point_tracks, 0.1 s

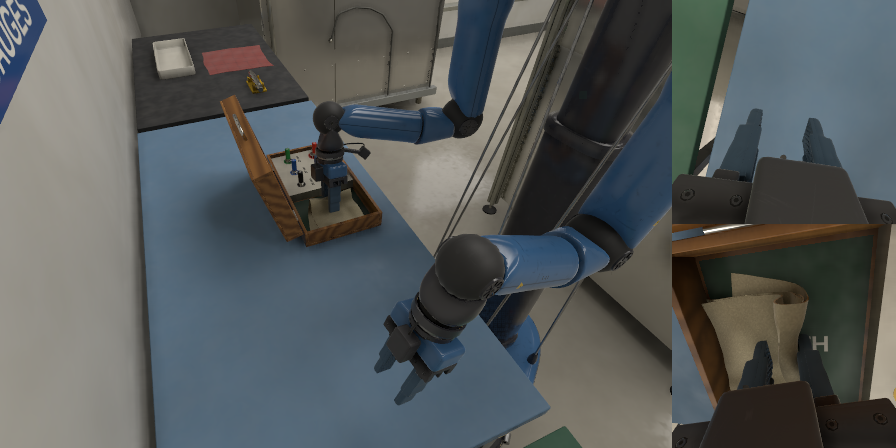R -13 -52 995, 1 85 53, -43 -47 77, 27. L 86 226 558, -30 79 53, -48 -61 64, 42. Base. Camera 691, -1 -72 -69
0: (329.1, 159.6, 0.931)
1: (333.9, 207.0, 0.977)
2: (326.2, 199.1, 1.013)
10: (429.4, 324.3, 0.494)
11: (382.2, 360.3, 0.578)
12: (406.8, 397.2, 0.539)
base: (0.000, 0.000, 0.000)

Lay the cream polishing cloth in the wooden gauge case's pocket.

0: (329.0, 159.5, 0.932)
1: (334.4, 207.5, 0.974)
2: (325.7, 198.5, 1.016)
10: (429.4, 324.3, 0.494)
11: (382.2, 360.3, 0.578)
12: (406.8, 397.3, 0.538)
